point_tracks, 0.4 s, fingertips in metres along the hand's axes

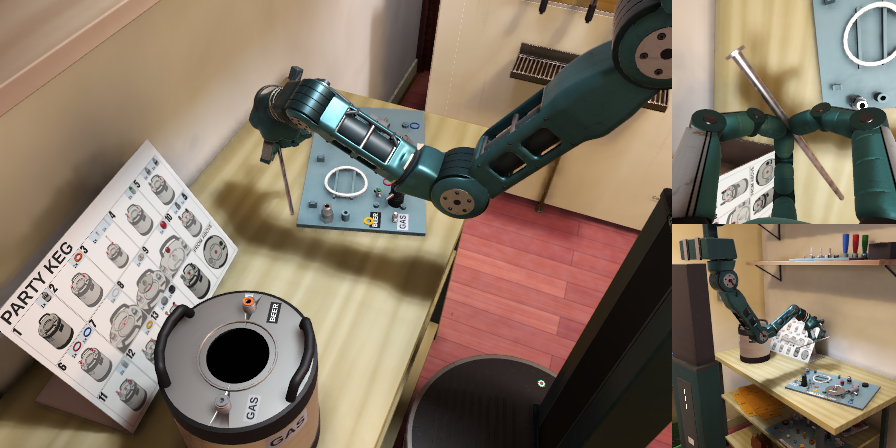R -118 -149 1121, -14 37 92, 66 73 -19, 2, tips 0 -7 135, 12 7 135, -6 3 136. Base. Camera 1705, 0 -68 -73
0: (277.4, 112.0, 1.011)
1: (270.5, 142.1, 1.123)
2: (277.6, 149.9, 1.119)
3 thumb: (0.000, -0.007, 0.135)
4 index: (0.012, 0.007, 0.135)
5 middle: (-0.006, 0.003, 0.136)
base: (0.000, 0.000, 0.000)

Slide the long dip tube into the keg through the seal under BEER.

0: (265.7, 132.3, 0.900)
1: (244.2, 149.2, 1.009)
2: (253.6, 157.9, 1.013)
3 thumb: (0.000, 0.006, 0.124)
4 index: (-0.006, -0.004, 0.119)
5 middle: (0.013, -0.008, 0.117)
